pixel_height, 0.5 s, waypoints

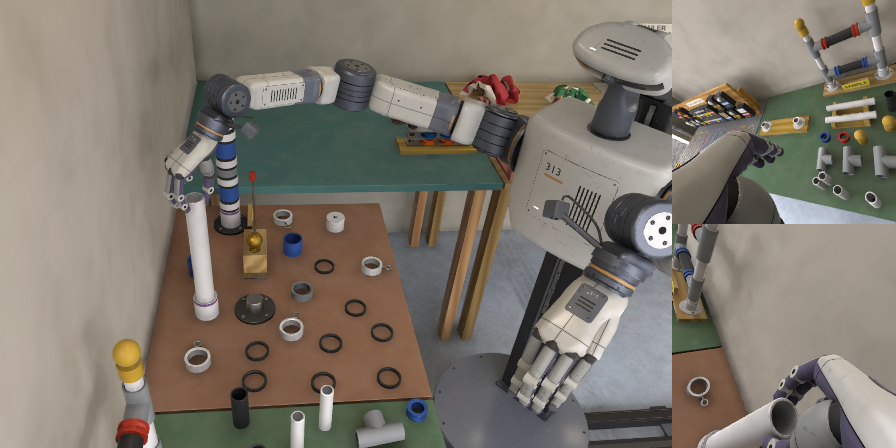R -253 693 969, 0 100 -1, -74 -1 -68, 33, tips 15 21 124, 24 69 125, 6 69 125, -10 40 59, -21 40 53. L 303 599 495, 0 100 0, 73 0 68, 96, tips 15 12 123, 21 -106 124, 4 -106 125, -13 -107 122, -28 -104 102. Camera 1015, 3 61 80, 100 -5 0

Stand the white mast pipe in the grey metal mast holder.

R200176379500500500484t502527492i499486496m499487495r500501498l500501498 L543366416500500500500
